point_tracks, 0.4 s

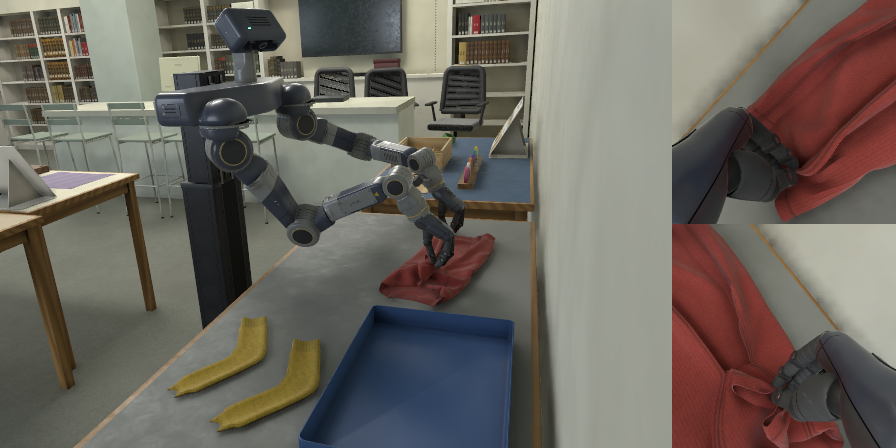R 257 95 1363, -4 94 32, 100 5 -3, 0, tips 15 44 124, 21 56 125, 4 52 125, -12 49 122, -27 51 110. L 351 23 1644, -3 93 36, -87 -20 45, 0, tips 14 -39 125, 22 -51 126, 2 -50 126, -12 -47 121, -28 -49 109. Base. Camera 599, -5 -94 -32
0: (439.0, 215.6, 1.324)
1: (430.3, 259.3, 1.364)
2: (438.0, 259.7, 1.363)
3: (0.015, 0.044, 0.124)
4: (0.021, 0.056, 0.125)
5: (0.004, 0.052, 0.125)
6: (-0.012, 0.049, 0.122)
7: (-0.027, 0.051, 0.110)
10: (451.6, 193.8, 1.600)
11: (444.3, 229.6, 1.648)
12: (450.5, 231.0, 1.639)
13: (0.014, -0.039, 0.125)
14: (0.022, -0.051, 0.126)
15: (0.002, -0.050, 0.126)
16: (-0.012, -0.047, 0.121)
17: (-0.028, -0.049, 0.109)
base: (0.000, 0.000, 0.000)

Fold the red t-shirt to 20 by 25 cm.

0: (440.4, 217.2, 1.324)
1: (431.7, 260.9, 1.363)
2: (439.5, 261.3, 1.363)
3: (0.019, 0.077, 0.106)
4: (0.020, 0.039, 0.117)
5: (0.005, 0.043, 0.120)
6: (-0.013, 0.049, 0.122)
10: (452.2, 194.4, 1.600)
11: (445.0, 230.3, 1.648)
12: (451.2, 231.6, 1.639)
13: (0.019, -0.075, 0.106)
14: (0.019, -0.029, 0.115)
15: (0.005, -0.039, 0.120)
17: (-0.027, -0.049, 0.109)
